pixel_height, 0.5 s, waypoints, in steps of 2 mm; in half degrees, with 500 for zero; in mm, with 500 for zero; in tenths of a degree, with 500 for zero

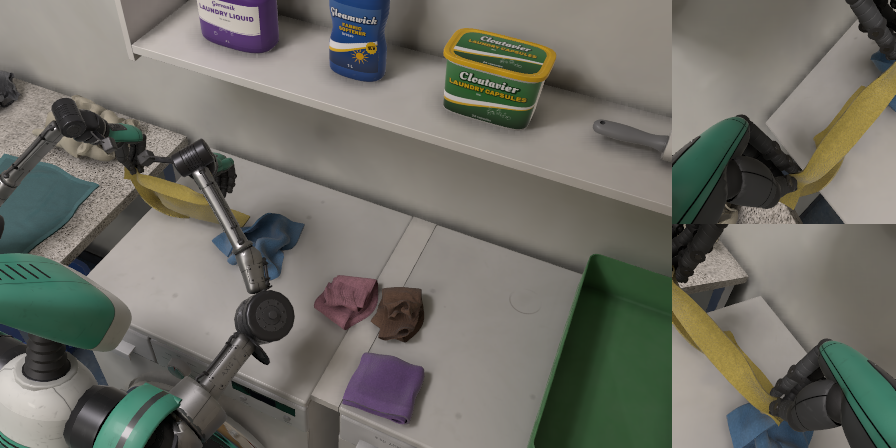R -271 1049 1092, 0 100 1, 10 -1 100, 0, tips 15 37 125, 21 52 126, 3 50 126, -13 47 122, -28 49 109. L -451 1049 1175, 1 100 1, -67 1 -74, 0, tips 14 -38 125, 22 -52 126, 1 -50 126, -13 -47 121, -27 -49 109. Base. Camera 2066, 0 72 69, 100 0 0

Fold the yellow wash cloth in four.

R199196519499502500500t506543476i497475488m501489494r500501500l500500500 L124169519500500500500t506458478i496526487m504513493r500500500l500500500 B500500500
